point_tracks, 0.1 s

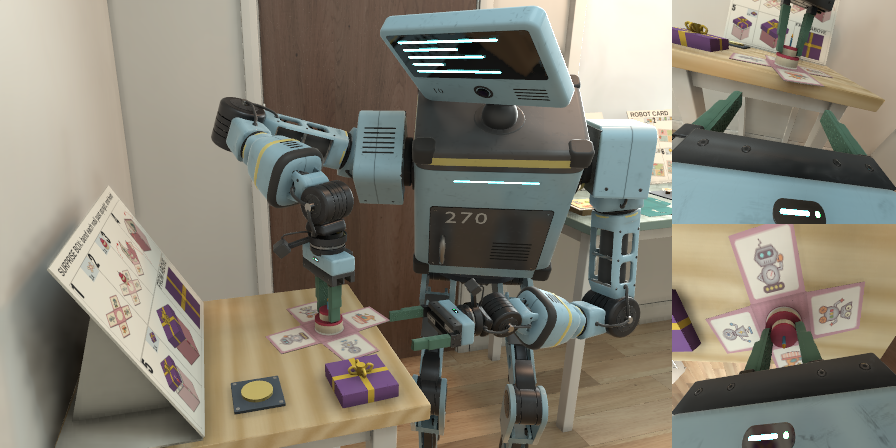R -14 161 992, 1 95 30, -51 -26 82, 33. L 138 209 1054, -96 10 -25, -27 -29 92, 110. Base. Camera 492, -1 -95 -30
0: (326.7, 248.8, 0.956)
1: (334.7, 314.9, 0.970)
2: (320.6, 303.9, 1.014)
10: (459.7, 319.8, 1.084)
11: (392.7, 313.9, 1.114)
12: (418.4, 344.7, 0.995)
base: (0.000, 0.000, 0.000)

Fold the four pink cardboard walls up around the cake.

0: (326.7, 252.0, 0.958)
1: (334.0, 317.4, 0.974)
2: (321.4, 307.4, 1.013)
